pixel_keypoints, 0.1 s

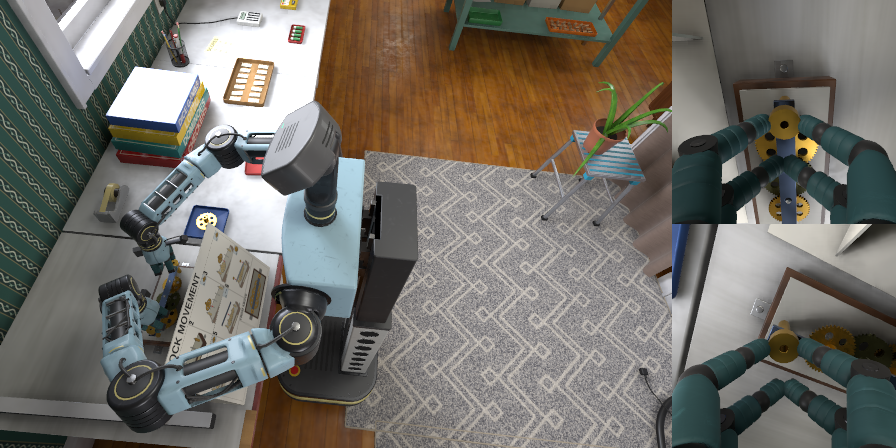R -514 122 1145, -7 52 85, 34 81 -48, 19, tips 19 -18 130, 19 18 131, -19 6 127, -19 -6 127. L -509 274 1052, -6 53 85, -99 -14 2, 18, tips 18 17 131, 19 -17 131, -19 -6 127, -19 6 127. Base. Camera 1166, 7 -53 -85

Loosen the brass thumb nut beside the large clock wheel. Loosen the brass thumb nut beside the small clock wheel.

R320534496329559490336565502t500513495i500479491m500492496r500507497 L297625497308649493318643501t500485495i500520492m500508497r500492496 B500500500
